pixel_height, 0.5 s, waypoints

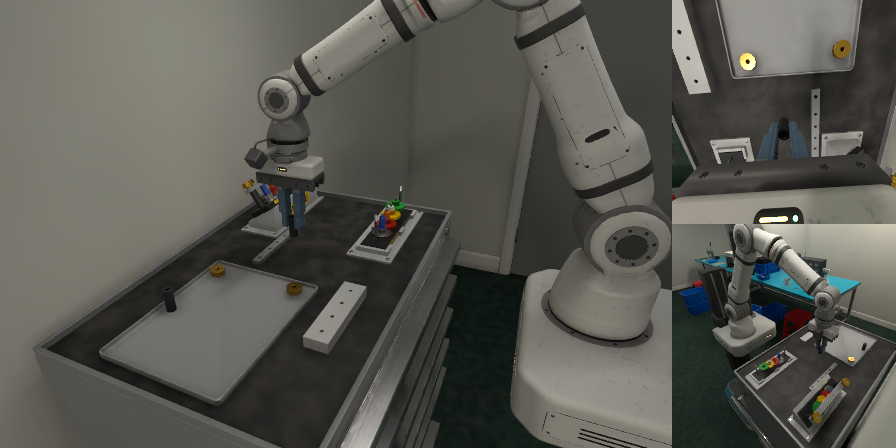R -87 369 741, -1 100 0, -91 -1 41, 15. Base. Camera 457, -1 46 89, 100 2 0

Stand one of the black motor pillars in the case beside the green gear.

R373177116500500499486 B500500500
